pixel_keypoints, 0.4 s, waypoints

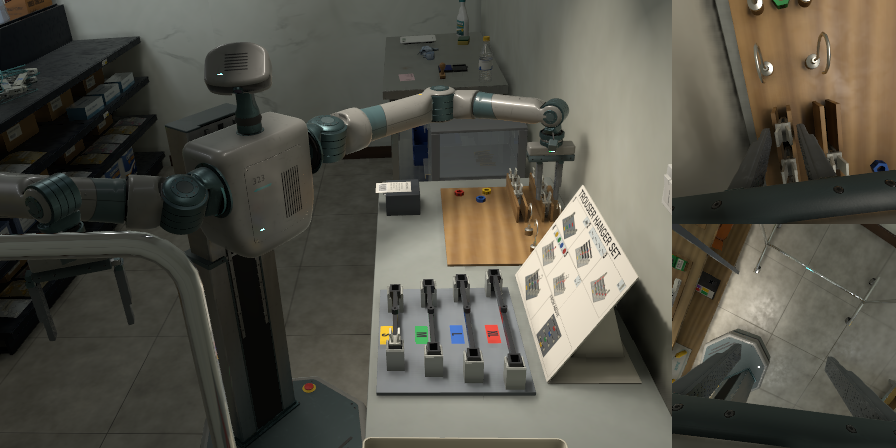R -453 186 1205, 7 88 46, -96 18 -20, 128. L 638 -87 1969, 8 88 46, -99 2 13, 40. Base. Camera 974, -8 -88 -47

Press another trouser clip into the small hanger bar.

R239566500297635500215661500 L711403501698458501718457501 B500500500
